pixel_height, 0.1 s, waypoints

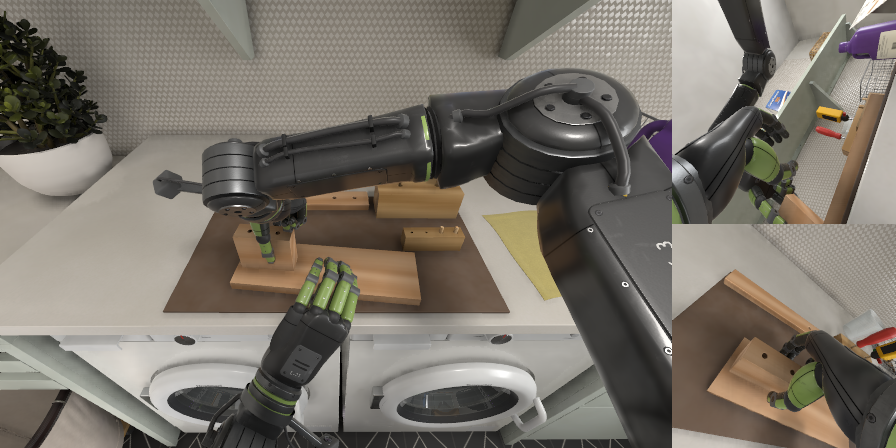R -106 357 360, 0 100 0, 13 0 99, 59, tips 15 10 125, 24 83 125, 7 84 125, -10 40 66, -22 39 60. L -5 336 253, 14 4 99, -60 80 5, 38, tips 15 -20 124, 21 -73 125, 4 -73 125, -12 -74 122, -28 -76 109. Base. Head 0 41. Camera 438, 0 66 75, 100 0 0

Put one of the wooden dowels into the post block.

R273227112500500500501t500499500i500500500m500500500r500500500l501499499 L332281102500500501501t500501500i500500501m501500500r500500500l500500500 B500500500 E499500
